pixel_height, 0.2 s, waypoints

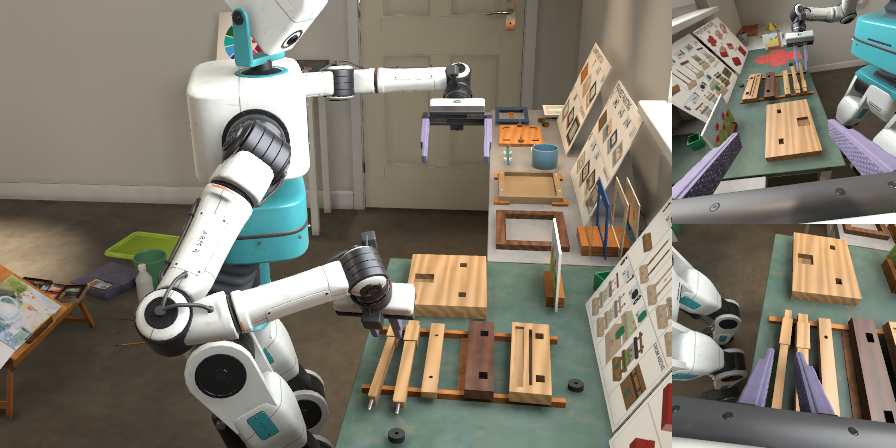R 60 722 1232, 16 76 63, 97 -2 -23, 30. L 248 560 1717, -14 50 -85, -99 0 17, 128. Base. Camera 796, -2 38 92, 100 4 0

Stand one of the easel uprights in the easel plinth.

R386327074501500500500 B500500500
